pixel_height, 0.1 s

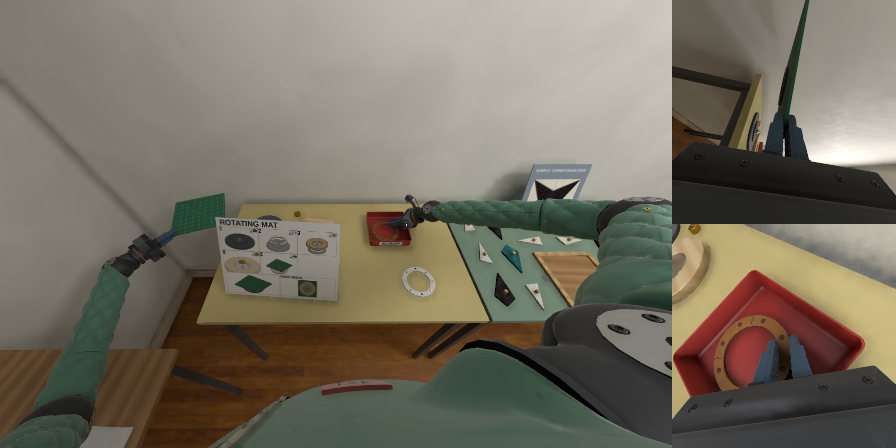R 266 792 708, -60 72 34, 58 11 81, 17. L -676 726 592, 58 0 82, 1 -100 0, 5. Base. Head -14 48. Camera 814, 0 75 66, 100 0 0

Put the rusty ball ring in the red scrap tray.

R391222022500500499513 L173232089501500499495
